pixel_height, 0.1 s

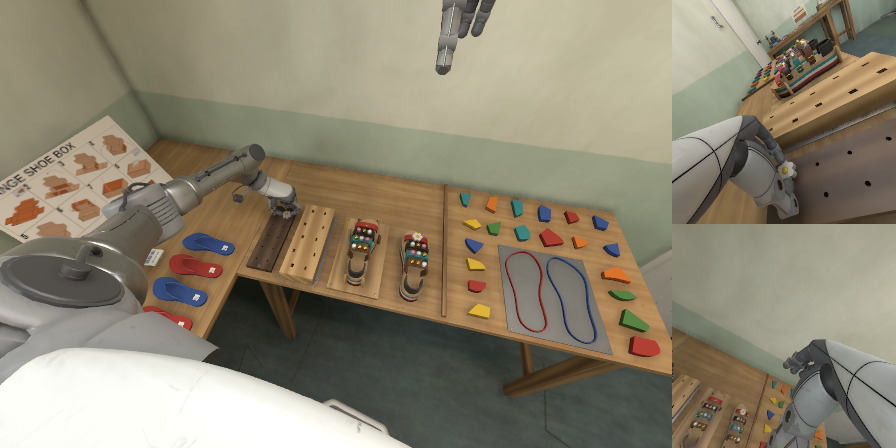R 139 141 398, 0 100 0, 41 0 91, 104, tips 9 -10 133, 25 112 135, 7 113 135, -11 113 131. L -166 750 629, 6 100 0, -100 6 -1, 12, tips 16 -30 122, 18 -69 123, 7 -47 75, -11 -44 67. Base. Head 24 52. Camera 763, 0 79 62, 100 0 0

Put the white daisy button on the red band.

R447040623 L285208040500500500488t500493499i501507498m500500497r500500497 B500500500
